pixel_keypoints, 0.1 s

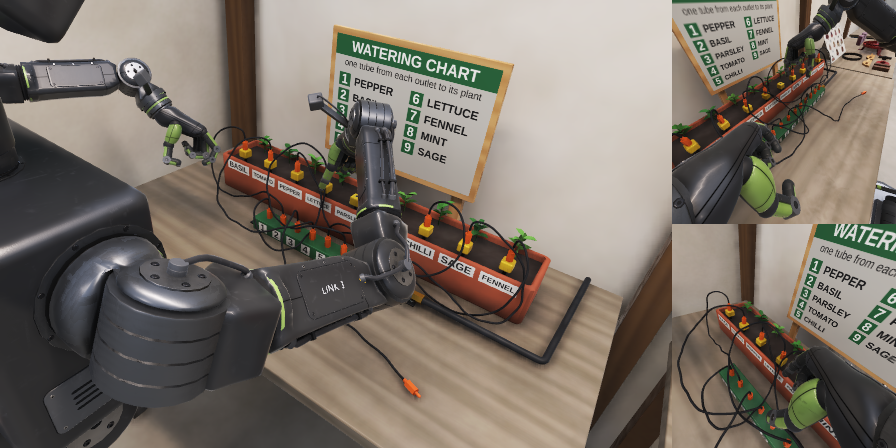R -20 -101 972, -45 71 55, 19 -52 83, 35, tips 15 13 126, 14 83 127, 6 43 74, -10 40 66, -21 39 60. L -316 -123 994, 6 100 5, -93 7 -36, 26, tips 16 -18 107, 16 -75 108, 6 -44 74, -10 -40 66, -21 -39 60. Base. Camera 664, 8 -83 -56

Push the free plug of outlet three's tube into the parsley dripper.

R516360500485442485493415514t501475497i501523496m500500499r500500500l500500500 L352333500t500500500i501500500m500500499r500500500l500500500
